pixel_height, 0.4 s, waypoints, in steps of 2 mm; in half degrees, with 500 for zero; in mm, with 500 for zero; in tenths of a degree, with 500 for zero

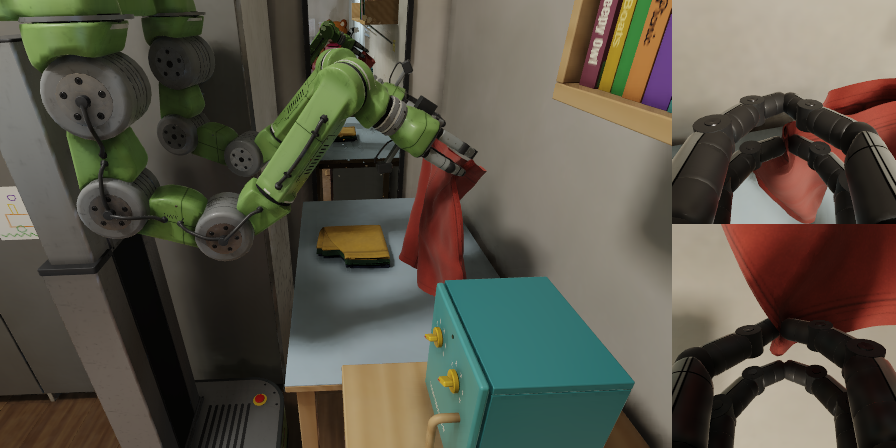R 220 244 674, 83 53 14, -17 0 99, 0, tips 18 -9 145, 18 5 143, -18 5 143, -18 -5 143. L 213 241 877, 85 50 -16, -19 0 -98, 0, tips 19 4 147, 18 -5 147, -18 -5 142, -18 10 146. Base. Camera 1444, -1 48 88, 100 2 0

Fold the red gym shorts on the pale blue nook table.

R461159600t500530480i500463471m500465473r500535473 L433127601t500466474i500547459m500537472r500457466 B500500500
